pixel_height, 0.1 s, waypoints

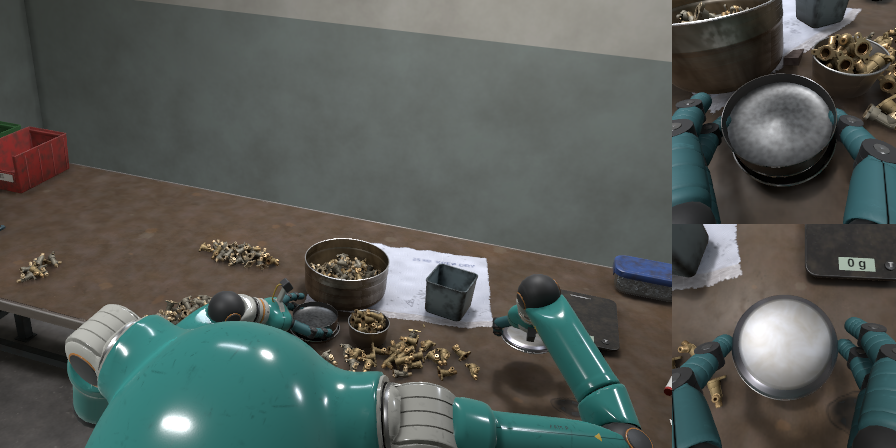R 437 810 1138, 20 79 58, 97 -7 -25, 101, tips 0 -57 145, 12 64 147, -12 59 149. L -6 863 1239, 74 43 52, 54 9 -84, 101, tips 0 51 149, 12 -75 147, -12 -58 149. Camera 896, 2 45 89, 100 -5 0

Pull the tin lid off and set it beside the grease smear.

R533357034500502500484t500514500i500500500m500478502 L312318033500500500485t500479499i500500500m500527501
